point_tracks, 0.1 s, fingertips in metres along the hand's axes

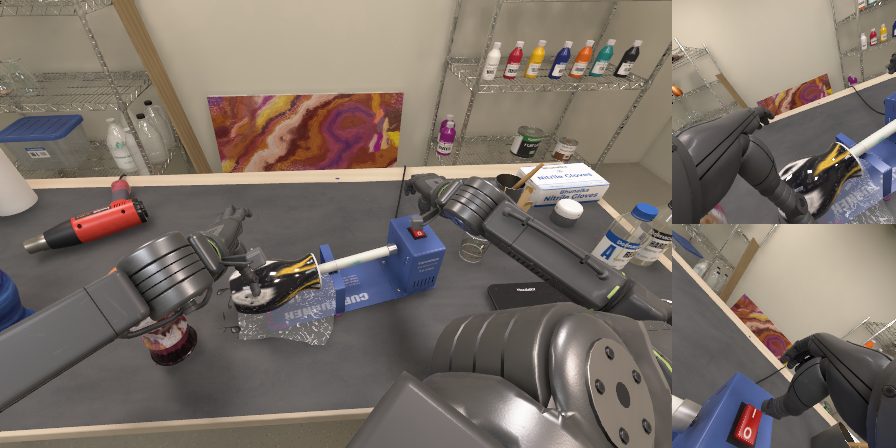R 166 -40 689, -6 41 91, -22 -90 39, 54, tips 13 6 105, 18 73 105, 3 73 105, -10 74 102, -23 75 92. L -132 47 528, 29 45 84, 25 81 -52, 81, tips 13 31 89, 18 -110 89, 3 -111 91, -11 -111 87, -26 -104 71. Camera 608, 0 -74 -67
0: (432.2, 173.0, 0.579)
1: (419.1, 219.8, 0.674)
2: (408.2, 189.0, 0.703)
3 thumb: (0.013, 0.006, 0.105)
4 index: (0.018, 0.073, 0.105)
5 middle: (0.003, 0.073, 0.105)
6 ring: (-0.010, 0.074, 0.102)
7 little: (-0.023, 0.075, 0.092)
10: (207.3, 217.8, 0.427)
11: (257.3, 280.5, 0.501)
12: (249.8, 226.8, 0.554)
13 thumb: (0.013, 0.031, 0.089)
14 index: (0.018, -0.110, 0.089)
15 middle: (0.003, -0.111, 0.091)
16 ring: (-0.011, -0.111, 0.087)
17 little: (-0.026, -0.104, 0.071)

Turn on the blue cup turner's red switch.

0: (429.0, 177.9, 0.587)
1: (416.5, 223.5, 0.682)
2: (405.7, 192.8, 0.711)
4 index: (0.017, 0.073, 0.105)
10: (207.3, 217.8, 0.427)
11: (257.3, 280.4, 0.502)
12: (249.8, 226.9, 0.554)
13 thumb: (0.013, 0.031, 0.088)
14 index: (0.017, -0.111, 0.089)
17 little: (-0.026, -0.105, 0.071)
